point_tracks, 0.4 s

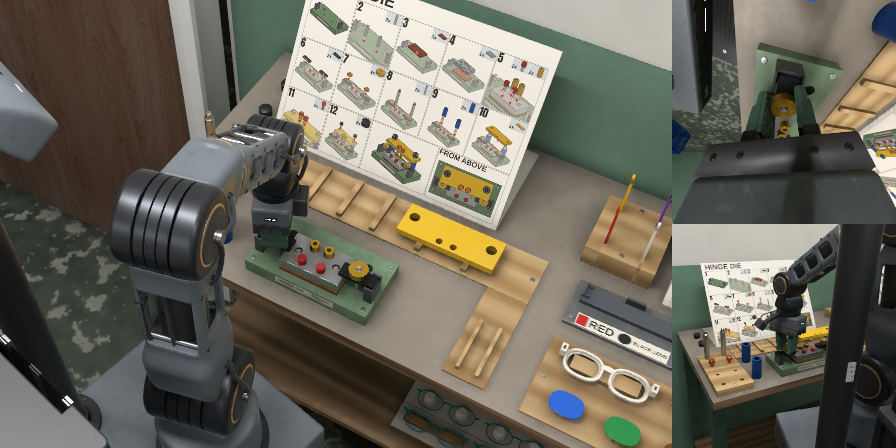R -89 10 1362, -2 62 78, 9 -78 62, 27. Base. Camera 1152, 1 -62 -78
0: (273.2, 176.7, 1.268)
1: (273.6, 242.1, 1.348)
2: (277.8, 217.5, 1.377)
base: (0.000, 0.000, 0.000)

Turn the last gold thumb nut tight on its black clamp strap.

0: (273.4, 176.3, 1.269)
1: (269.8, 232.2, 1.359)
2: (280.9, 226.2, 1.367)
